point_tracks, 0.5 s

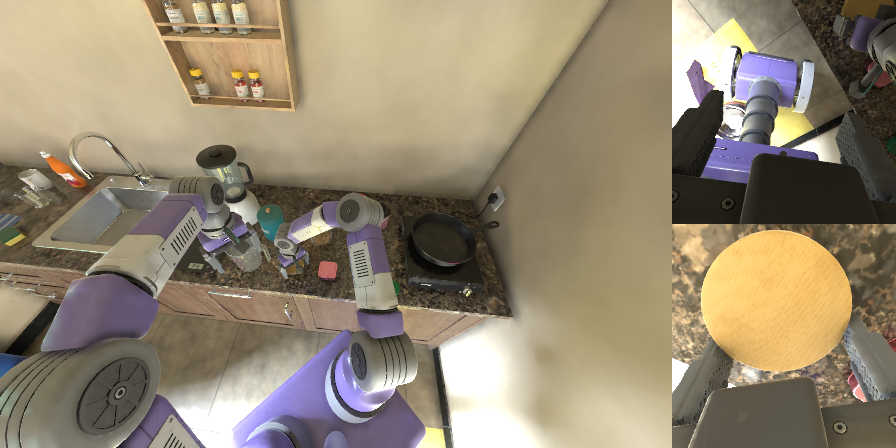R -167 181 929, 0 62 78, 78 -49 39, 93. L -257 84 593, 0 63 78, 78 -49 39, 94. Camera 875, 0 -63 -78
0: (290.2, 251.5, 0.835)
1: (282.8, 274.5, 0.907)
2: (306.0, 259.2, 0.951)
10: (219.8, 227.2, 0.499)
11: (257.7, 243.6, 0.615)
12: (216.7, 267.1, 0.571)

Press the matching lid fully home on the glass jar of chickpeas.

0: (292.5, 227.9, 0.765)
1: (284.1, 252.7, 0.843)
2: (309.6, 241.2, 0.876)
10: (219.8, 227.4, 0.499)
11: (257.7, 243.7, 0.615)
12: (216.7, 267.2, 0.570)
